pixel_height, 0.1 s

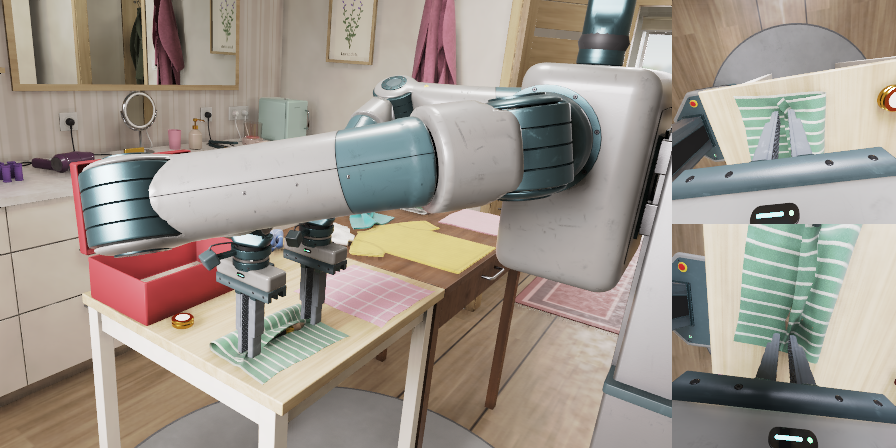R -18 513 993, 0 100 0, -80 0 59, 15. L -126 513 854, 0 100 1, -80 -1 60, 15. Base. Camera 534, 2 30 95, 100 -7 0

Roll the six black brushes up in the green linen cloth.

R314317021500500500500 L253348021500500500500 B500500500
